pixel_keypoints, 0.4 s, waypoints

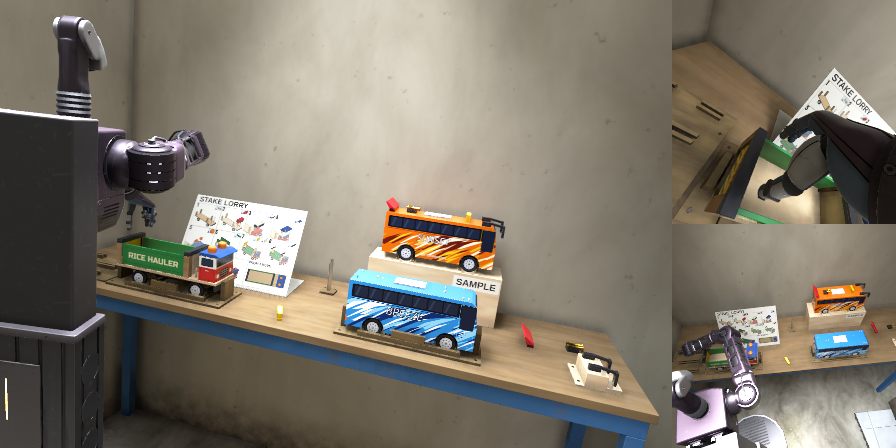R -629 3 1576, -11 97 20, 43 -14 89, 66, tips 13 0 105, 19 76 107, 5 80 105, -9 34 55, -18 32 50. Base. Camera 1358, 11 -97 -20

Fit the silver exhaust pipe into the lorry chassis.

R341442500333499508345495491t500518500i500487499m500481500r500500500l499500501 B500500500
